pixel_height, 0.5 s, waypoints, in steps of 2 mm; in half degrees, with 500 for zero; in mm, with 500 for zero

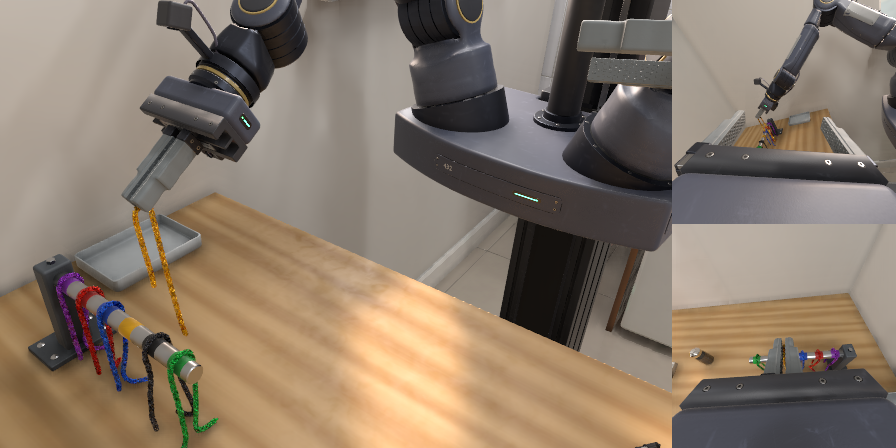R -185 261 479, -52 55 -65, -78 0 62, 4. L 213 126 464, -88 7 47, 45 44 78, 110. Camera 1313, 0 52 85, 100 0 0

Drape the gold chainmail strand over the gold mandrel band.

R104210526500500500496 L600054593
